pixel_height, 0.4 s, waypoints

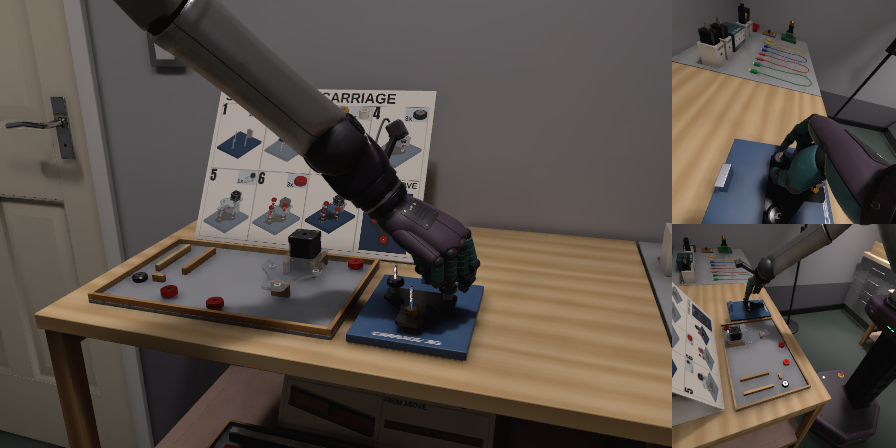R 138 329 705, 20 93 30, 83 0 -56, 18, tips 15 24 124, 15 70 125, 6 43 70, -10 41 61, -22 40 55. Camera 388, -1 33 94, 100 2 0

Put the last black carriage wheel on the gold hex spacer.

R411244104498489501501t500500500i500501500m500500503r500500504l500499504
